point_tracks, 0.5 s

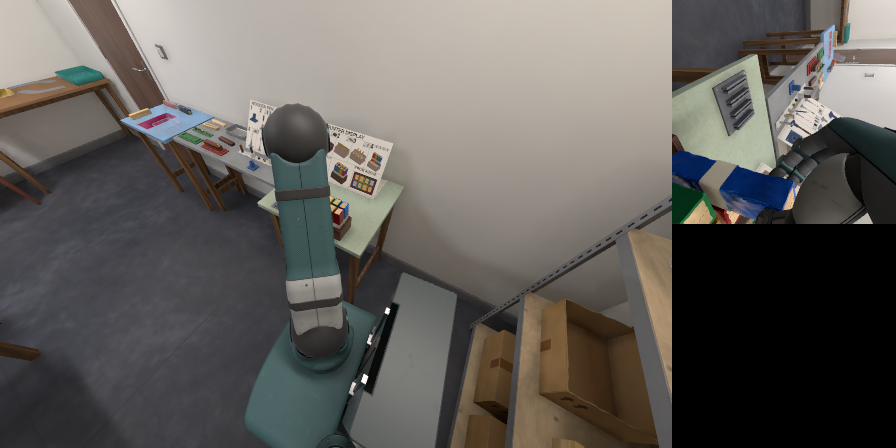R -91 -131 928, 46 3 89, -80 -42 43, 25, tips 15 26 124, 24 66 125, 6 67 125. Base. Head -64 50. Camera 855, 0 -64 -77
0: (295.2, 186.2, 0.821)
1: (317.3, 193.2, 0.918)
2: (309.0, 189.3, 0.937)
3: (0.015, 0.026, 0.124)
4: (0.024, 0.066, 0.125)
5: (0.006, 0.067, 0.125)
base: (0.000, 0.000, 0.000)
head: (-1.117, 0.874)

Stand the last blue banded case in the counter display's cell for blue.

0: (295.6, 189.0, 0.832)
1: (316.0, 195.0, 0.932)
2: (310.5, 192.3, 0.945)
3: (0.016, 0.041, 0.120)
4: (0.023, 0.059, 0.123)
5: (0.006, 0.059, 0.122)
